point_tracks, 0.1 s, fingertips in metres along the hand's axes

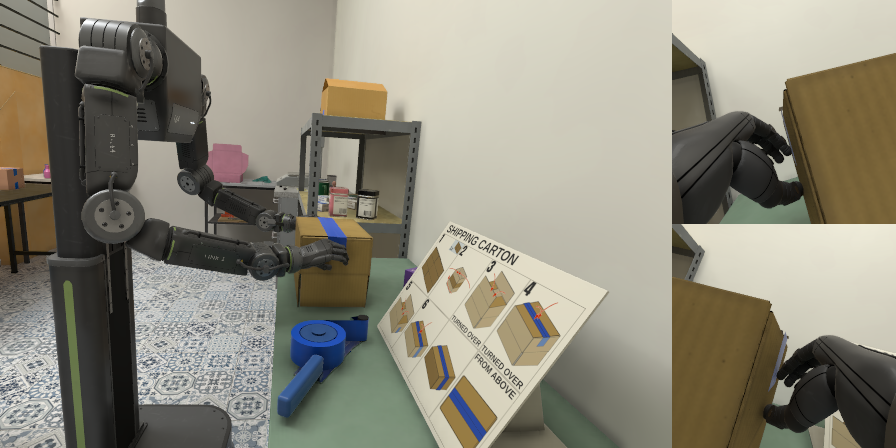R -3 94 916, 54 47 69, 74 -65 -14, 30, tips 12 18 104, 17 61 106, 4 61 105, -10 61 102, -23 63 92. L -46 37 1195, 68 68 -27, -72 69 -8, 30, tips 11 -18 104, 17 -61 105, 4 -60 105, -10 -61 102, -23 -63 92. Base. Camera 1165, 6 -98 -20
0: (305.4, 239.3, 0.833)
1: (326.5, 266.5, 0.920)
2: (341.1, 253.9, 0.913)
3 thumb: (0.012, 0.018, 0.104)
4 index: (0.017, 0.061, 0.106)
5 middle: (0.004, 0.061, 0.105)
6 ring: (-0.010, 0.061, 0.102)
7 little: (-0.023, 0.063, 0.092)
10: (297.3, 209.9, 1.227)
11: (315.7, 239.3, 1.193)
12: (326.5, 228.9, 1.196)
13 thumb: (0.011, -0.018, 0.104)
14 index: (0.017, -0.061, 0.105)
15 middle: (0.004, -0.060, 0.105)
16 ring: (-0.010, -0.061, 0.102)
17 little: (-0.023, -0.063, 0.092)
base: (0.000, 0.000, 0.000)

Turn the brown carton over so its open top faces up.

0: (306.2, 234.7, 0.835)
1: (326.3, 262.6, 0.922)
2: (341.2, 250.4, 0.916)
3 thumb: (0.013, 0.018, 0.104)
10: (298.0, 207.2, 1.220)
11: (315.8, 237.2, 1.186)
12: (326.9, 227.0, 1.190)
13 thumb: (0.013, -0.018, 0.105)
14 index: (0.018, -0.060, 0.105)
17 little: (-0.023, -0.062, 0.092)
